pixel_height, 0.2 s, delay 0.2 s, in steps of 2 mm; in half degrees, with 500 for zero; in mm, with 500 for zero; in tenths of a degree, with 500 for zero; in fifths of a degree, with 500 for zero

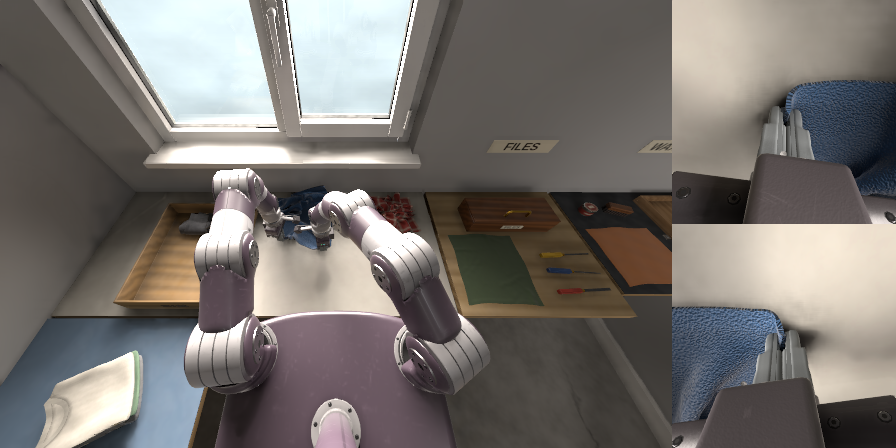R -54 825 460, 0 100 1, 17 1 -99, 5. L -238 825 507, 0 100 1, 18 -2 98, 4. Base. Head 0 55. Camera 1641, 0 82 57, 100 0 0

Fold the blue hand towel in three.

R322245415499500500502 L279235415499500500496 B500500500
